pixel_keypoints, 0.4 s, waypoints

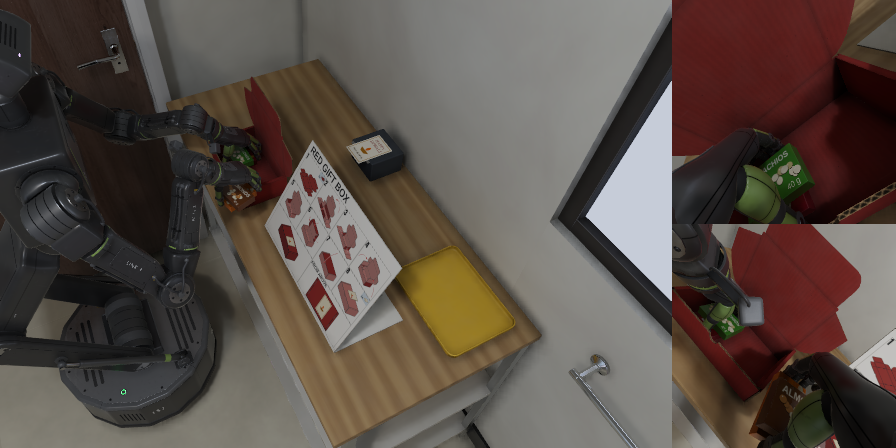R -264 -84 1418, 0 59 80, 73 -55 41, 81, tips 16 -2 125, 21 95 127, 4 93 126, -12 94 122, -28 93 108. L -286 -188 1613, -2 60 80, -89 36 -29, 92, tips 15 7 125, 21 -100 125, 4 -101 125, -12 -101 121, -27 -99 105. Base. Camera 1188, 3 -61 -79

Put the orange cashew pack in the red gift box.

R393405500387464502413439498t498511501i500499500m500493500r500496500l501501500 L394329458383386461416368460t500500500i500501500m500500500r500500500l500498499 B500500500
